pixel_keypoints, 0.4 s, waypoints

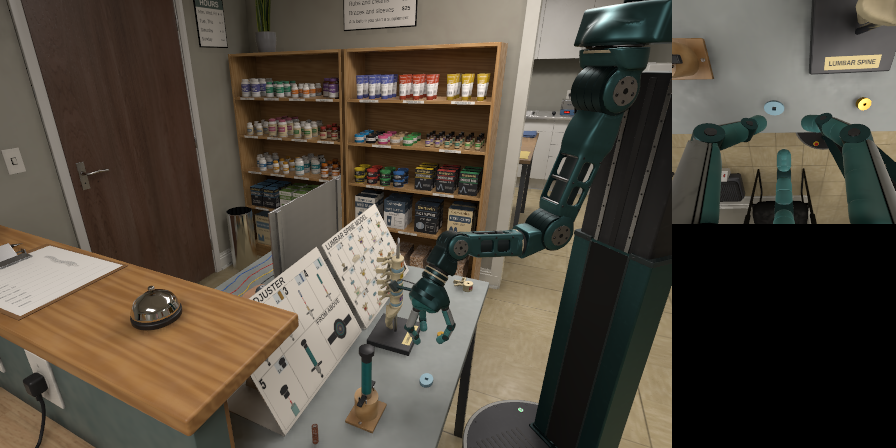R 232 281 1020, 4 93 38, 85 -23 48, 48, tips 0 -32 152, 28 16 152, -28 16 153. Base. Camera 780, -3 -93 -37

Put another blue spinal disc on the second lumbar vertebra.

R592656511577722508599704512t500500500i500500500m500500500 B500500500
